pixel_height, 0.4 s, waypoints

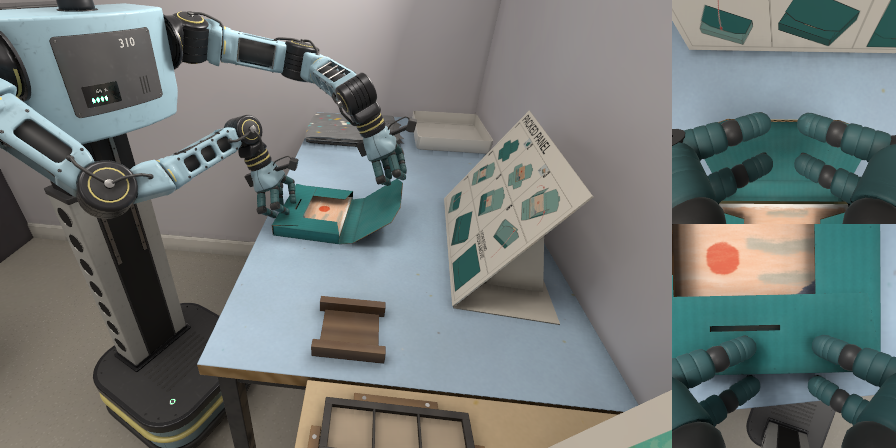R -112 512 815, 41 91 -9, -20 0 -98, 38, tips 18 -27 111, 19 27 112, -19 27 111, -19 -27 112. L 155 408 792, 49 87 -9, -19 0 -98, 17, tips 19 17 109, 19 -17 110, -19 -16 109, -19 16 109. Base. Camera 532, 1 56 83, 100 -3 0

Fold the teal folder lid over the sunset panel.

R285213015500500501504t500497502i500502502m500500500r500499500 L408186129500500498543t500525517i500472520m500472521r500528521 B500500500
